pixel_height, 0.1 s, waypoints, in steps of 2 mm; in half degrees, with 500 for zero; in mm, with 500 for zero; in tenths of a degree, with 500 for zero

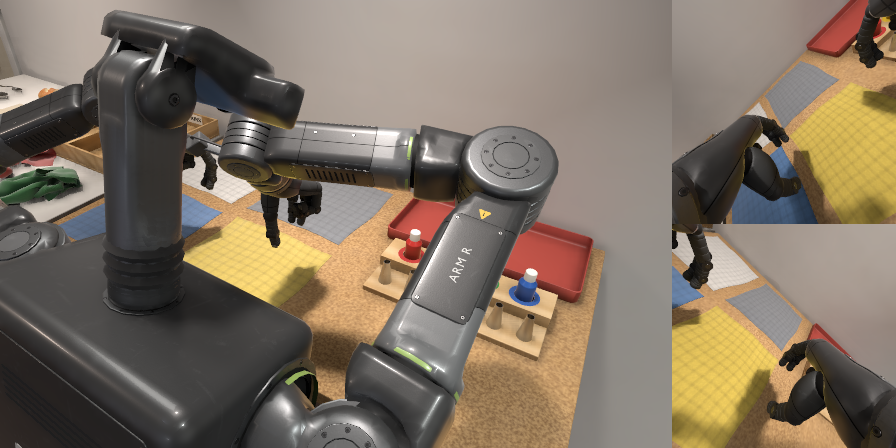R -70 445 640, 0 100 0, 41 0 91, 56, tips 15 12 124, 24 82 125, 7 82 125, -10 40 66, -21 39 59. L -257 441 755, 0 100 0, -64 0 -77, 56, tips 15 -12 124, 24 -82 125, 7 -83 125, -10 -40 66, -22 -40 59. Base. Camera 1380, 2 56 83, 100 -3 0

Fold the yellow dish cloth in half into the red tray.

R285229465500500500497t500503500i500498500m500498500r500500500l499500499 L191190467500498500496t500496500i500502500m500502500r500500500l500500499 B500500500
